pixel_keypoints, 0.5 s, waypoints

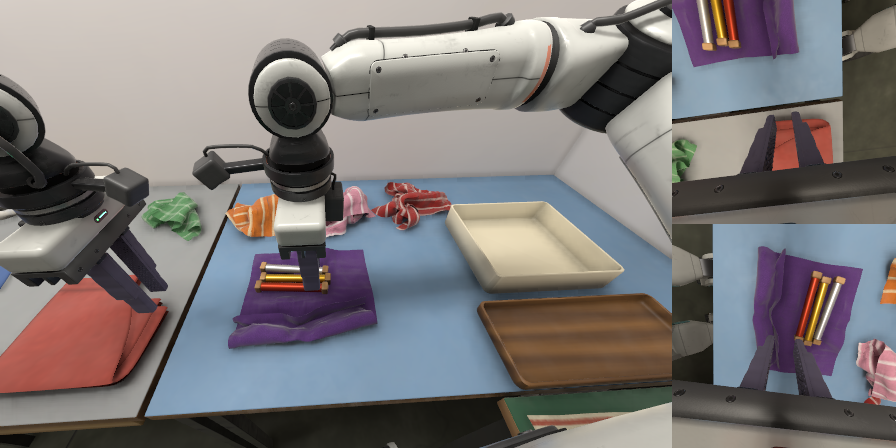R -38 75 379, 0 71 71, -6 -70 71, 30. L -277 105 361, 0 75 67, 6 67 -74, 24. Base. Head -15 42. Camera 428, 0 -74 -67

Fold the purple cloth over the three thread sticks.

R480566697485649647481606647 L262519501 B500500500 E500500
